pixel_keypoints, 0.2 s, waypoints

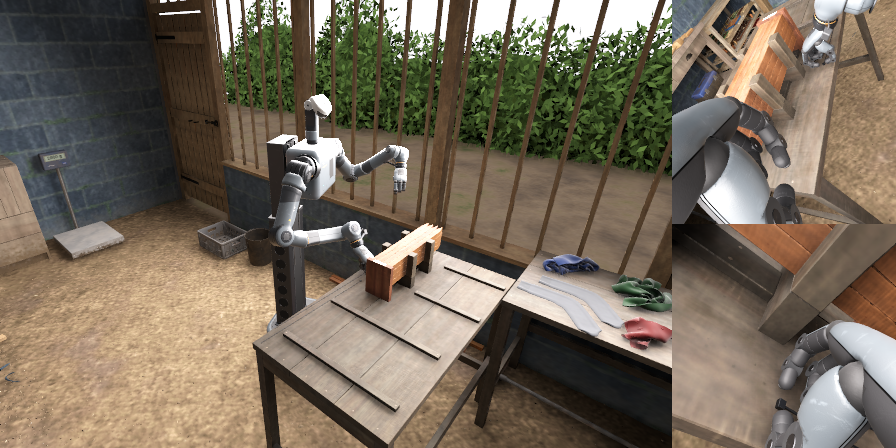R 151 231 1837, 0 90 43, 64 33 -69, 9, tips 17 29 107, 26 64 109, 6 44 75, -13 40 67. L 334 -170 2109, -1 90 44, 5 -44 90, 6, tips 18 -31 107, 25 -62 109, 6 -44 75, -13 -40 67. Base. Camera 1815, 0 -90 -44

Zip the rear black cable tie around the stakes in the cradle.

R531538500529569497531571503t500505500i500495500m500500500r500500499 L561422500t500500500i500500500m500500500r500500500 B500500500
